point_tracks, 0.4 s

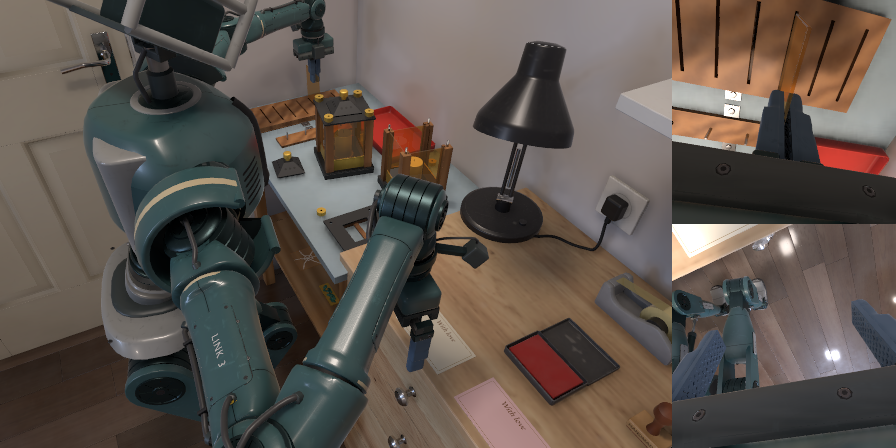R 83 138 693, 0 75 66, 30 63 -72, 110. L -64 -443 1549, 1 74 68, 90 -30 31, 2. Base. Camera 1597, 0 -75 -67
0: (404.1, 262.7, 0.614)
1: (378.8, 289.9, 0.739)
2: (415.9, 364.5, 0.646)
10: (312.1, 37.6, 1.468)
11: (317.2, 75.7, 1.552)
12: (310.4, 77.3, 1.545)
base: (0.000, 0.000, 0.000)

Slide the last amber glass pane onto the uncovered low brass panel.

0: (404.1, 262.6, 0.613)
1: (378.8, 289.8, 0.739)
2: (415.9, 364.4, 0.646)
10: (321.3, 24.5, 1.407)
11: (326.2, 65.6, 1.488)
12: (319.3, 66.1, 1.487)
